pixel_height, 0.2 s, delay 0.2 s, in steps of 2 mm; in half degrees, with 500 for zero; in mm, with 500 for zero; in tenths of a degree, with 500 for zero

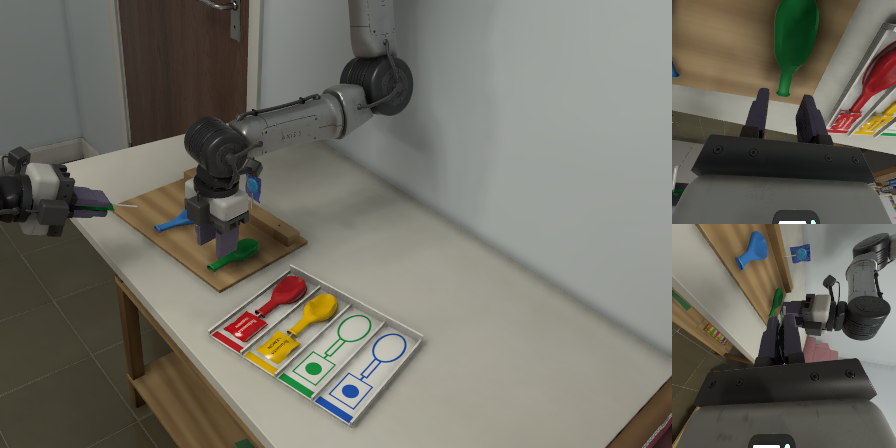R -315 543 798, 77 34 54, 28 -94 19, 6. L -133 606 813, 0 100 0, 77 0 -64, 36. Base. Camera 1470, 6 56 83, 99 -11 0

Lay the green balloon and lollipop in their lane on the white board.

R096202463500500500494 L217252420500497500500
